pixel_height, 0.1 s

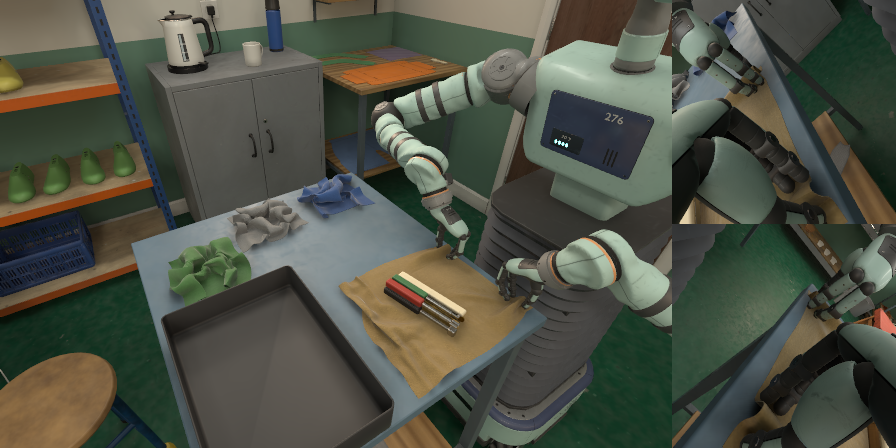R 254 564 635, 1 100 -2, 55 -2 -84, 23, tips 12 7 104, 18 41 105, 3 43 105. L 343 564 508, -2 100 2, 62 2 -78, 18, tips 12 -9 104, 18 -39 104, 3 -41 106. Base. Camera 576, -1 60 80, 100 1 0

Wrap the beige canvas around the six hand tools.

R449252008501500500489t501511500i500498499m500498499 L511295009500500500482t502475496i498511495m501507496 B500500500
